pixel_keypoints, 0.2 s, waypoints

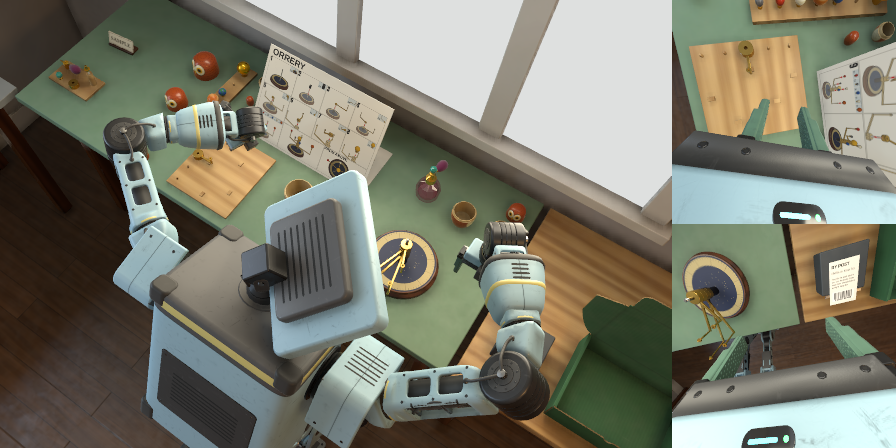R 333 131 1450, -3 48 88, 82 51 -25, 110. L -274 -239 1809, -27 9 96, 82 -50 28, 41. Base. Camera 1635, 2 -47 -88

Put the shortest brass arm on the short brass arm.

R655549500 L394355511396364510379380509
